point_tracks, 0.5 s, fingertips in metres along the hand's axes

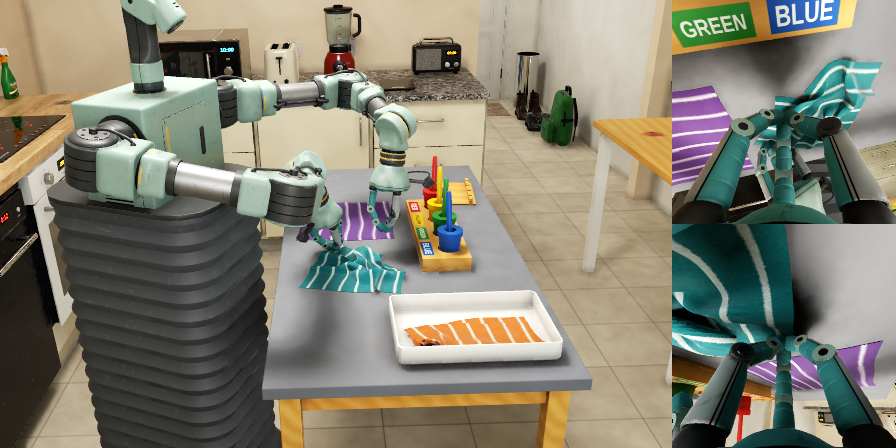R -4 51 1662, 27 71 65, -50 -47 72, 0, tips 0 -4 146, 4 5 147, -7 3 146. L 118 5 1605, -8 96 25, 40 26 -88, 0, tips 0 7 146, 7 -4 147, -6 -4 147. Base. Camera 739, -3 -91 -41
0: (319.7, 208.5, 1.584)
1: (335.6, 245.8, 1.655)
2: (331.5, 241.8, 1.669)
3 thumb: (0.000, -0.004, 0.146)
4 index: (0.004, 0.005, 0.147)
5 middle: (-0.007, 0.003, 0.146)
10: (389.7, 175.4, 1.575)
11: (386.4, 226.0, 1.597)
12: (382.5, 223.8, 1.614)
13 thumb: (0.000, 0.007, 0.146)
14 index: (0.007, -0.004, 0.147)
15 middle: (-0.006, -0.004, 0.147)
base: (0.000, 0.000, 0.000)

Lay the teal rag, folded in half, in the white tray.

0: (294.8, 211.1, 1.579)
1: (315.6, 252.7, 1.635)
2: (303.9, 240.3, 1.679)
3 thumb: (0.000, 0.024, 0.126)
4 index: (-0.030, -0.017, 0.114)
5 middle: (0.026, -0.015, 0.116)
10: (378.9, 190.3, 1.573)
11: (376.8, 240.6, 1.597)
12: (373.0, 238.1, 1.615)
13 thumb: (0.000, 0.003, 0.145)
14 index: (0.001, -0.001, 0.145)
15 middle: (-0.001, -0.001, 0.144)
